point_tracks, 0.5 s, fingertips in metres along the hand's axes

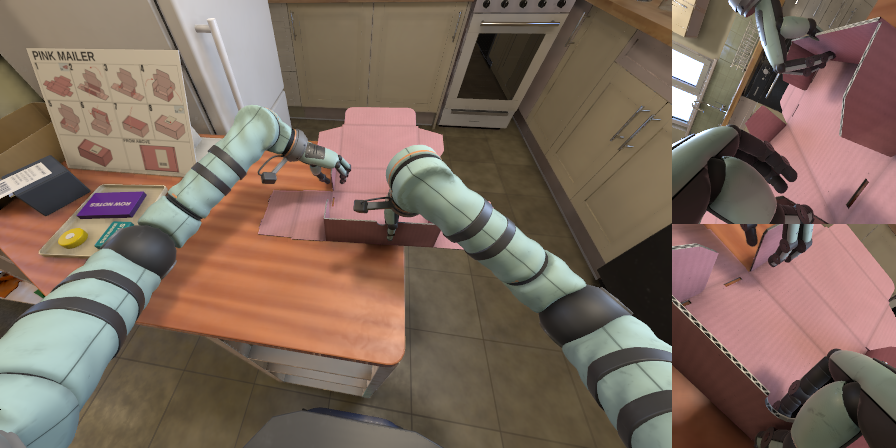R 113 13 533, 1 77 64, 12 -63 77, 0, tips 13 21 103, 16 29 100, 4 31 100. L -4 -106 598, 26 38 89, -97 7 25, 22, tips 13 -22 105, 18 -57 105, 4 -56 105. Base. Head 9 38. Camera 1263, -4 -62 -78
0: (397.1, 178.9, 0.457)
1: (388.8, 232.1, 0.525)
2: (388.4, 226.0, 0.541)
3 thumb: (0.013, 0.021, 0.103)
4 index: (0.016, 0.029, 0.100)
5 middle: (0.004, 0.031, 0.100)
10: (317.2, 145.2, 0.492)
11: (324.9, 179.4, 0.604)
12: (342.1, 177.3, 0.593)
13 thumb: (0.013, -0.022, 0.105)
14 index: (0.018, -0.057, 0.105)
15 middle: (0.004, -0.056, 0.105)
base: (0.000, 0.000, 0.000)
head: (0.149, 0.663)

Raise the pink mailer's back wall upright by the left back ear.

0: (396.6, 182.3, 0.464)
1: (388.6, 234.4, 0.532)
2: (388.2, 228.3, 0.548)
3 thumb: (0.017, 0.053, 0.090)
4 index: (0.014, 0.018, 0.092)
5 middle: (0.005, 0.027, 0.098)
10: (315.9, 135.1, 0.496)
11: (323.5, 173.6, 0.605)
12: (340.8, 171.4, 0.594)
13 thumb: (0.013, -0.022, 0.104)
